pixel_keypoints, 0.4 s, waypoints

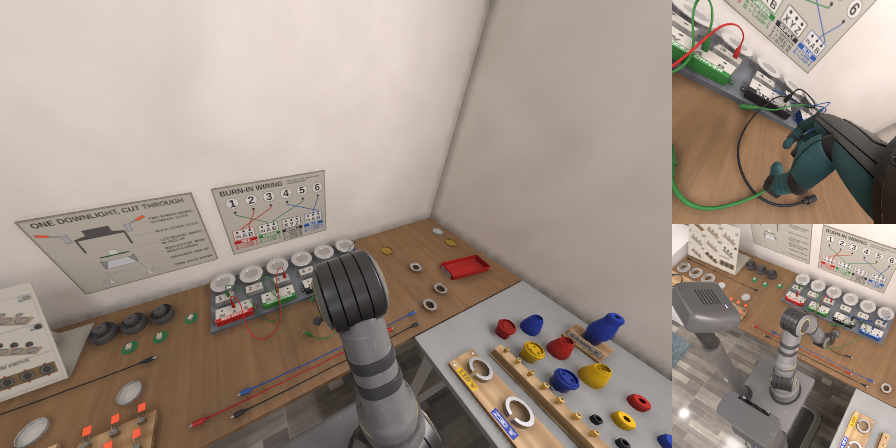R -1 301 778, -10 75 66, -1 -66 75, 14, tips 14 20 91, 15 56 91, 5 36 63. Base. Camera 757, 0 -82 -57

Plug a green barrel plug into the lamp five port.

R497612491484641493486632484t500505498i501494498m500500498 B500500500
